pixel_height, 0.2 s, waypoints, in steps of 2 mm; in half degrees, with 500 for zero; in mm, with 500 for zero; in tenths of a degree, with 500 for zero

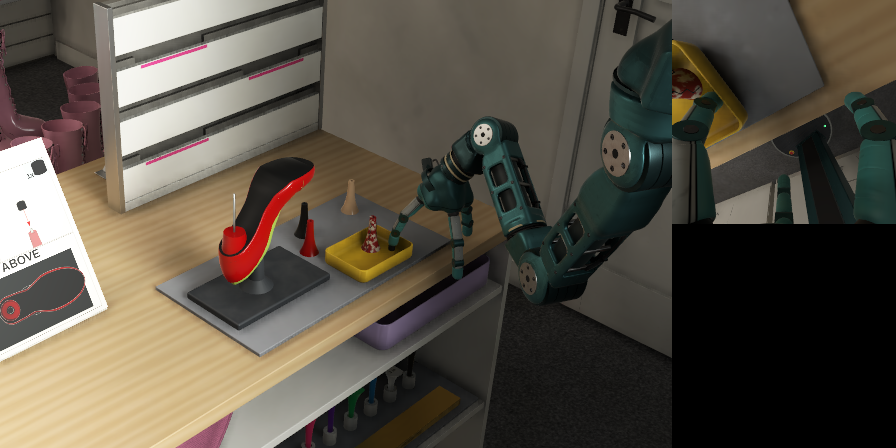R 236 1020 1634, 0 100 0, 98 0 -22, 148, tips 0 -84 152, 73 42 152, -73 42 153. Base. Camera 1955, 2 52 86, 100 -5 0

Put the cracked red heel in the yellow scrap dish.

R438246467t500500500i500500500m500500500
